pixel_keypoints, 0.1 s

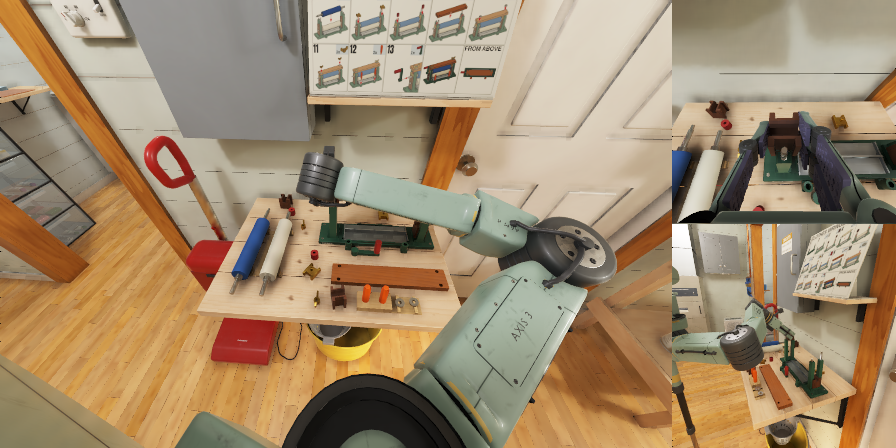R -8 -93 624, 8 -6 99, 100 6 -8, 33. Base. Head 21 43. Camera 541, 0 -73 -69

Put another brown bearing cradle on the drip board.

R491449518489454514504455515 B500500500 E499499
